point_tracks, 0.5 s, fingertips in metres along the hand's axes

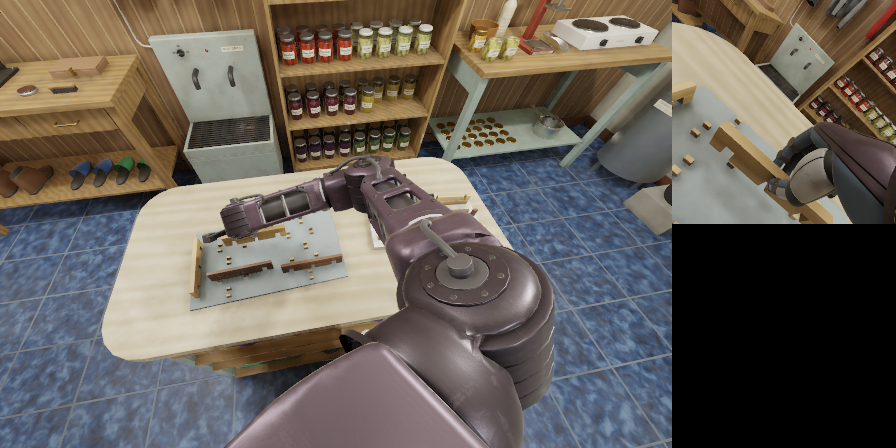R -223 20 705, 0 58 82, -25 -79 56, 7, tips 13 29 104, 20 49 105, 5 48 105, -9 34 49, -17 32 45. Base. Head -44 55. Camera 679, 0 -58 -82
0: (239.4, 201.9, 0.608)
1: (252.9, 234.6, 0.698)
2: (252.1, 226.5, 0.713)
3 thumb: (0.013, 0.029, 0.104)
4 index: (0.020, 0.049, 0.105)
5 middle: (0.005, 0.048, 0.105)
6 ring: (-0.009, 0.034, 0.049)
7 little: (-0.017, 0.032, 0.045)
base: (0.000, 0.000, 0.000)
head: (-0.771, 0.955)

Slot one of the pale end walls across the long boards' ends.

0: (280.7, 185.4, 0.586)
1: (288.1, 220.4, 0.678)
2: (288.8, 214.2, 0.690)
3 thumb: (0.015, 0.046, 0.098)
4 index: (0.018, 0.041, 0.102)
5 middle: (0.004, 0.040, 0.101)
6 ring: (-0.008, 0.034, 0.049)
head: (-0.769, 0.955)
